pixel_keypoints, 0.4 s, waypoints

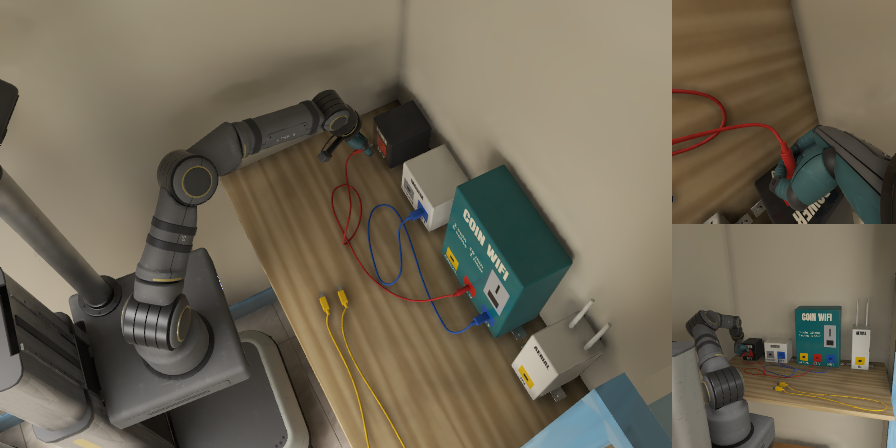R 78 -155 1589, 68 54 49, -28 -43 86, 0, tips 16 35 90, 16 42 92, 5 38 54. Base. Camera 2254, -4 -43 -90

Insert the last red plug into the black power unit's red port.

R494349495533400499529392502t501513492i503488491m500500499
